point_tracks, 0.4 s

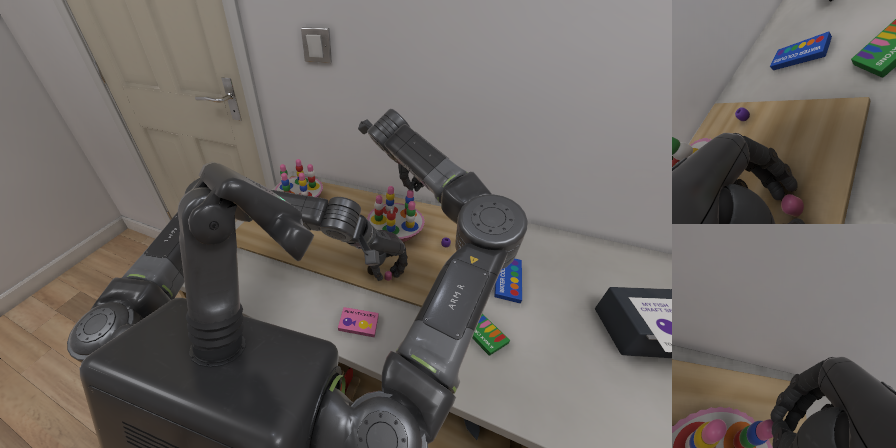R 199 -96 886, 6 77 64, 80 -42 43, 0, tips 17 47 119, 22 58 123, 6 57 122, -10 40 63, -21 39 57. L 125 118 811, 6 77 64, -93 29 -25, 25, tips 15 -27 125, 24 -66 126, 6 -66 125, -10 -40 66, -21 -39 60. Base. Camera 1403, -7 -77 -64
0: (414.6, 144.8, 0.810)
1: (407.9, 187.9, 0.882)
2: (413.3, 185.1, 0.890)
3: (0.017, 0.047, 0.119)
4: (0.022, 0.058, 0.123)
5: (0.006, 0.057, 0.122)
6: (-0.010, 0.040, 0.063)
7: (-0.021, 0.039, 0.057)
10: (388.5, 235.0, 0.735)
11: (378.4, 275.0, 0.806)
12: (394.8, 269.1, 0.817)
13: (0.015, -0.027, 0.125)
14: (0.024, -0.066, 0.126)
15: (0.006, -0.066, 0.125)
16: (-0.010, -0.040, 0.066)
17: (-0.021, -0.039, 0.060)
base: (0.000, 0.000, 0.000)

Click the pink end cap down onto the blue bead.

0: (414.4, 143.1, 0.807)
1: (405.1, 188.0, 0.874)
2: (415.8, 182.3, 0.892)
3: (0.015, 0.029, 0.124)
4: (0.023, 0.064, 0.125)
5: (0.007, 0.064, 0.126)
6: (-0.010, 0.041, 0.065)
7: (-0.021, 0.039, 0.059)
10: (388.6, 235.0, 0.735)
11: (378.5, 275.0, 0.806)
12: (394.9, 269.0, 0.817)
13: (0.015, -0.027, 0.124)
16: (-0.010, -0.040, 0.065)
